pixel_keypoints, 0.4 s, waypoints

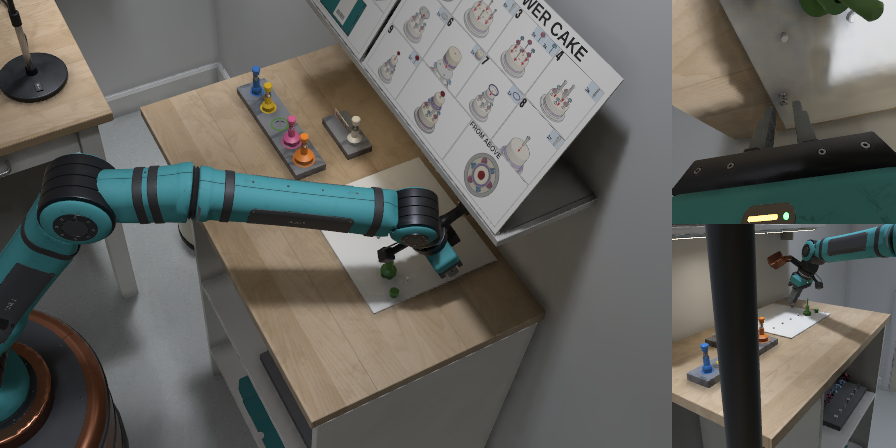R 212 76 1690, 36 40 85, -45 -72 53, 25. Camera 1415, 4 -61 -79

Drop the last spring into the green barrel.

R592528507614577506602551506
